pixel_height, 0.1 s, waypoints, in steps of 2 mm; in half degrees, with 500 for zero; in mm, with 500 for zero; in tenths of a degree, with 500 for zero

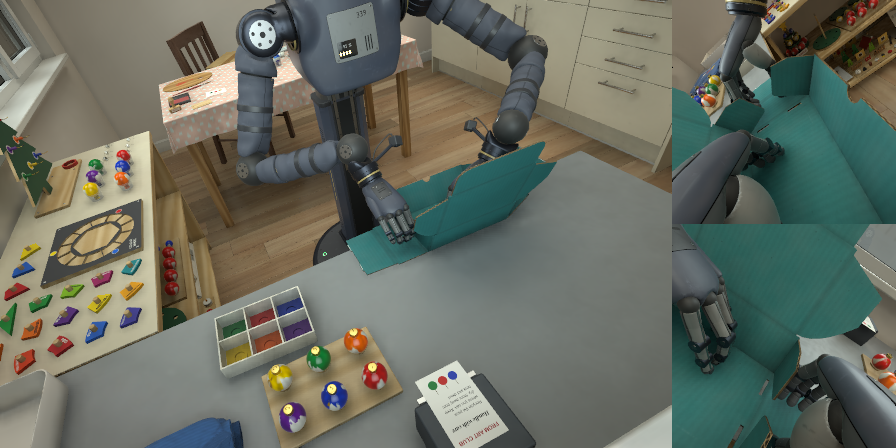R 51 620 670, 17 98 -3, 43 -10 -90, 38, tips 15 20 124, 21 73 125, 4 73 125, -12 74 122, -28 76 109. L 205 635 722, -2 100 -2, 89 3 46, 96, tips 15 12 122, 22 -104 125, 4 -104 125, -13 -105 121, -28 -103 103. Base. Camera 1410, -12 65 75, 98 17 0

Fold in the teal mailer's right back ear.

R409225395493501504499t500499500i500500500m500501500r500500500l500500499 L463214380502501499489t497494501i500500500m499503502r500499501l500500500 B500500500
